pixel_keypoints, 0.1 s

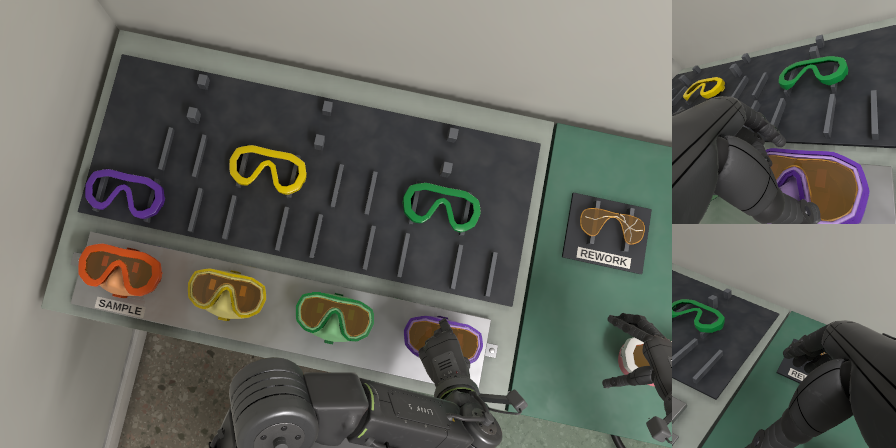R 418 193 943, -46 4 89, 18 -97 15, 81, tips 12 -9 104, 18 87 105, 3 88 106, -10 88 102, -23 85 88. L 194 197 1030, 24 0 97, 42 90 -10, 38, tips 13 -4 105, 12 -74 106, 5 -36 62, -9 -34 55, -18 -32 50. Base. Camera 1146, 1 -14 -99

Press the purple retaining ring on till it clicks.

R848706500t500500500i500499500m500500500r500500500l500502499 L609697516622700514606649514t500502500i500498500m500500500r500500500l500500500 B500500500
